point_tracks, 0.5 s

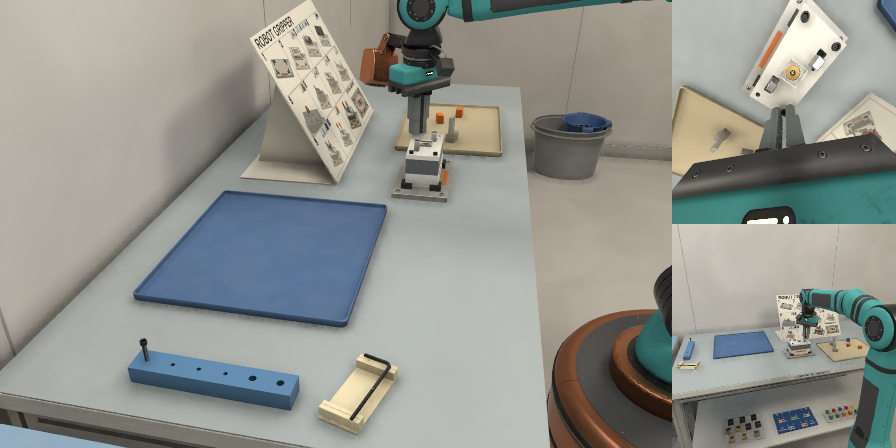R 154 -183 1162, 2 88 48, -82 29 -50, 7. Camera 495, -2 -87 -48
0: (419.7, 62.1, 1.104)
1: (422.0, 124.3, 1.169)
2: (411.2, 127.4, 1.156)

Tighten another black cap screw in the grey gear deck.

0: (419.7, 62.2, 1.104)
1: (421.4, 126.8, 1.158)
2: (411.8, 125.0, 1.167)
